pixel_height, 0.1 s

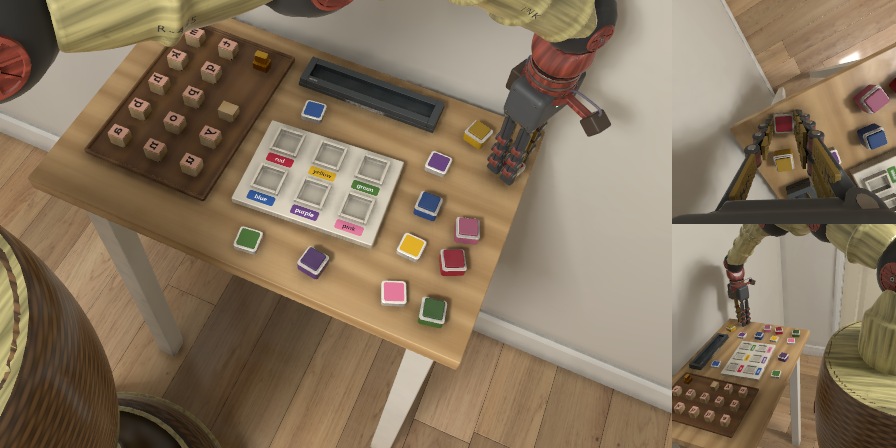R 293 826 588, 0 100 0, -75 0 -66, 32. Base. Camera 849, 3 87 50, 100 -4 0

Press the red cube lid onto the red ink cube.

R512158023500500500488 B500500500
